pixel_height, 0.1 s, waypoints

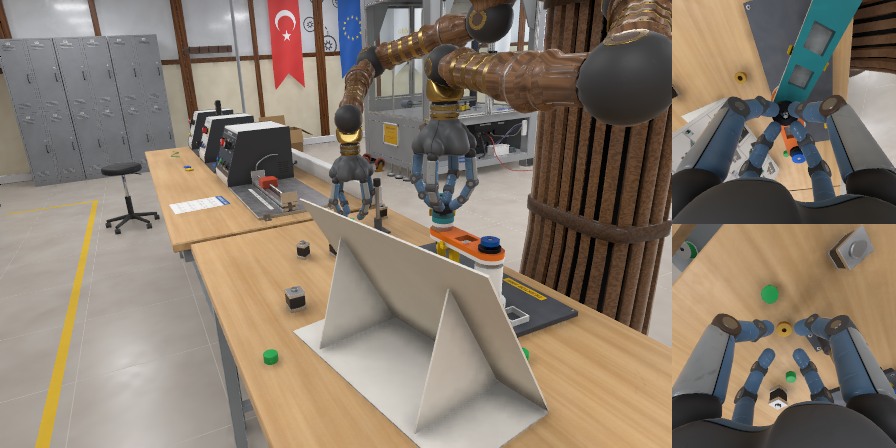R 29 433 1342, 1 100 0, 56 0 -83, 47, tips 0 -33 179, 34 0 179, 0 34 179, -34 0 179. L 217 298 966, -1 100 0, 56 1 83, 24, tips 0 22 177, 22 -1 178, -2 -22 177, -25 2 178. Base. Camera 491, -2 33 94, 100 6 0

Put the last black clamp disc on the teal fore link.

R352211059500501500501t500500500i500500500m500501500r500500500 L441203188500499500485t500478486i467501477m502532478r534498477 B500500501
